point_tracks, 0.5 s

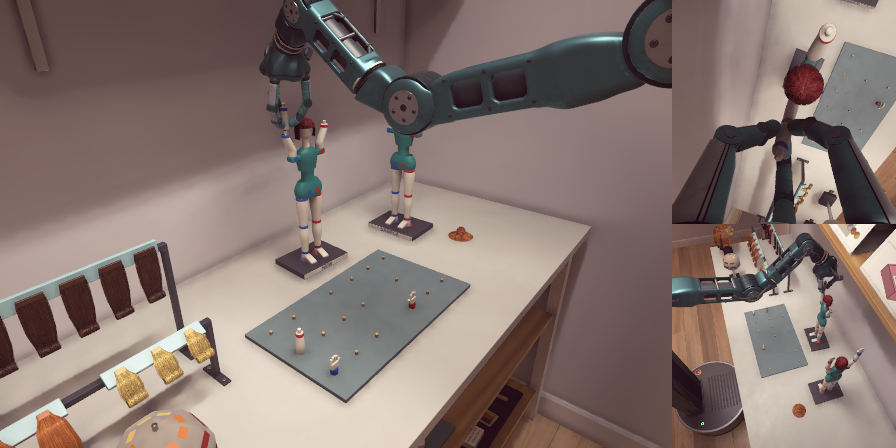R -108 -219 979, -7 83 55, 57 49 -66, 10, tips 0 -13 151, 12 7 151, -12 7 151. Base. Camera 596, -2 -90 -44
0: (284.3, 61.0, 0.913)
1: (280.2, 116.8, 0.989)
2: (287.3, 121.7, 0.969)
3: (0.000, -0.013, 0.151)
4: (0.012, 0.007, 0.151)
5: (-0.012, 0.007, 0.151)
base: (0.000, 0.000, 0.000)

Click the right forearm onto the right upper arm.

0: (284.7, 65.0, 0.916)
1: (280.7, 120.4, 0.992)
2: (287.4, 125.1, 0.973)
3: (0.000, 0.006, 0.141)
4: (-0.013, -0.008, 0.134)
5: (0.013, -0.007, 0.134)
